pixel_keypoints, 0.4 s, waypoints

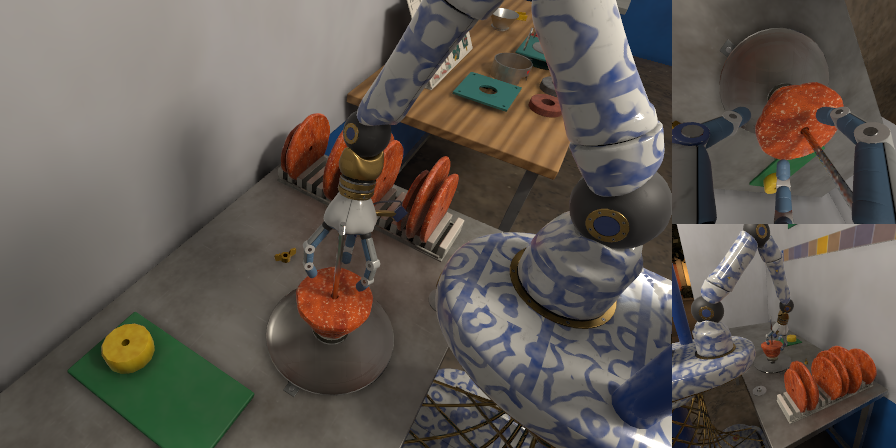R 8 83 781, -16 89 42, -24 38 -89, 83, tips 0 -50 147, 43 24 147, -44 24 147. Base. Camera 767, 7 -70 -71

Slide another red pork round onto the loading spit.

R526404525519485506505505550t500516500i483491500m517491500 B500500500
